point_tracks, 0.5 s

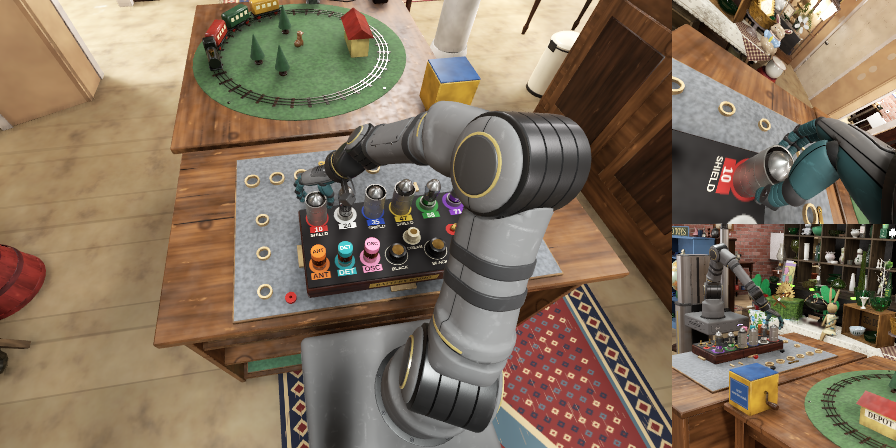R -46 -54 748, 0 55 83, -93 -30 20, 52, tips 13 6 105, 18 70 105, 3 70 105. Base. Head -9 56. Camera 725, 0 -56 -83
0: (311.7, 162.3, 0.648)
1: (329.3, 204.0, 0.741)
2: (300.3, 195.0, 0.755)
3: (0.013, 0.006, 0.105)
4: (0.018, 0.070, 0.105)
5: (0.003, 0.070, 0.105)
base: (0.000, 0.000, 0.000)
head: (-0.150, 0.980)

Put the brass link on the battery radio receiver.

0: (309.7, 142.5, 0.604)
1: (330.7, 190.2, 0.696)
2: (296.1, 179.7, 0.712)
3: (0.013, 0.002, 0.105)
4: (0.018, 0.076, 0.105)
5: (0.003, 0.076, 0.105)
